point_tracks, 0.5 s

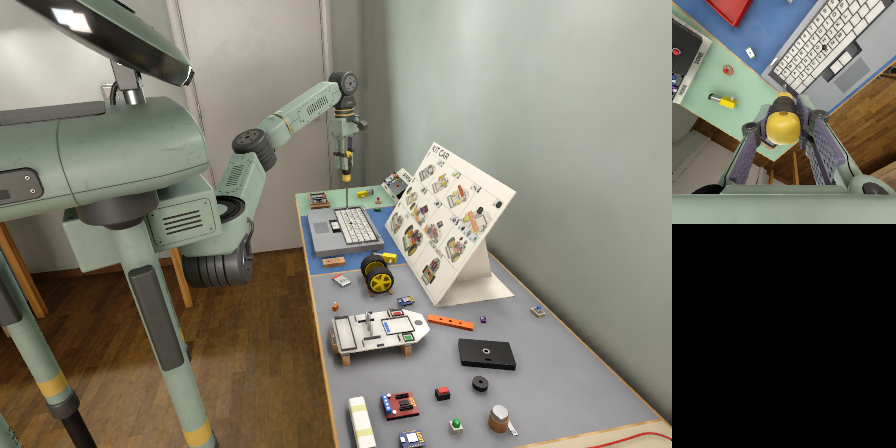R 33 -204 1239, 5 90 44, -64 37 -68, 31. Base. Camera 555, -5 -90 -44
0: (343.6, 124.2, 1.186)
1: (349.7, 159.1, 1.256)
2: (340.1, 163.1, 1.222)
base: (0.000, 0.000, 0.000)

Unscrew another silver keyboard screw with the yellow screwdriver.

0: (342.7, 124.4, 1.189)
1: (341.2, 159.7, 1.259)
2: (347.1, 162.7, 1.225)
